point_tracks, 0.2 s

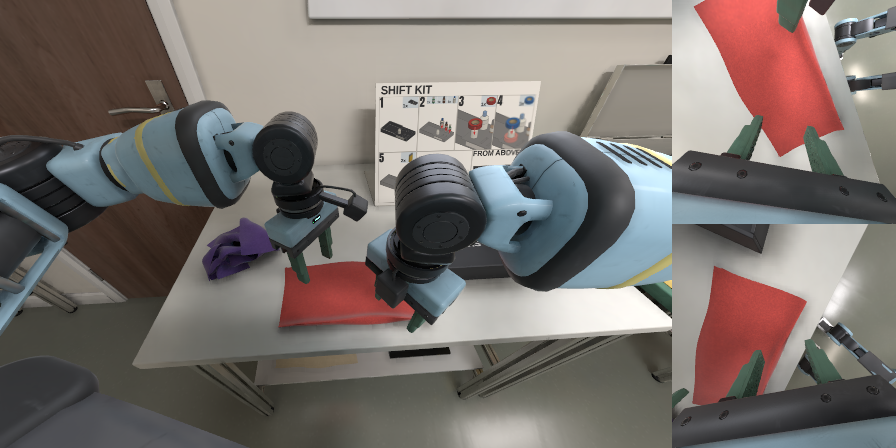R 96 130 352, 3 72 70, 62 53 -57, 56. L -37 70 400, 10 79 61, -57 55 -61, 56. Base. Head 14 43. Camera 387, 0 -73 -68
0: (412.3, 260.3, 0.268)
1: (378.5, 289.1, 0.373)
2: (416.1, 325.3, 0.330)
10: (301.3, 206.2, 0.327)
11: (300.3, 277.0, 0.377)
12: (327.1, 248.9, 0.424)
base: (0.000, 0.000, 0.000)
head: (0.244, 0.751)

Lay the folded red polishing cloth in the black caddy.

0: (394.1, 261.5, 0.268)
1: (360.6, 294.0, 0.368)
2: (405.1, 318.6, 0.338)
10: (321.6, 200.0, 0.348)
11: (313.3, 268.0, 0.396)
12: (347.2, 248.9, 0.429)
